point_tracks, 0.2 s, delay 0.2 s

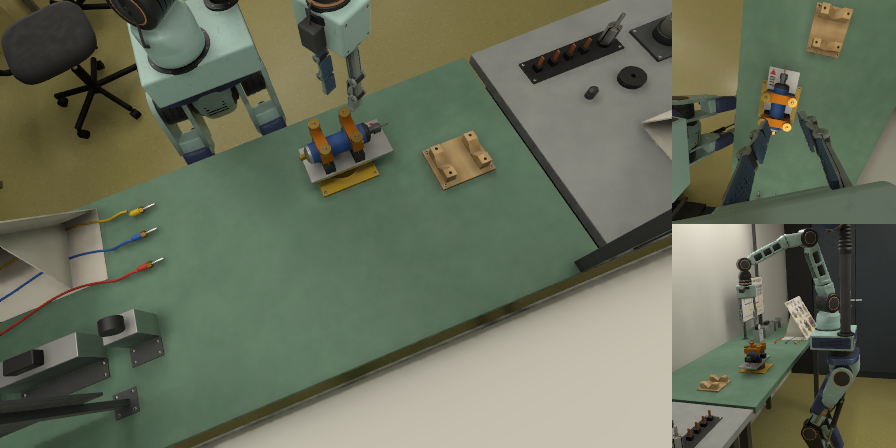R 9 -235 658, 10 36 93, 74 60 -31, 50. Base. Camera 789, -11 -36 -93
0: (333.1, 32.6, 0.546)
1: (325.8, 79.6, 0.669)
2: (355.4, 99.2, 0.647)
base: (0.000, 0.000, 0.000)

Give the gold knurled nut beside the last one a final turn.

done
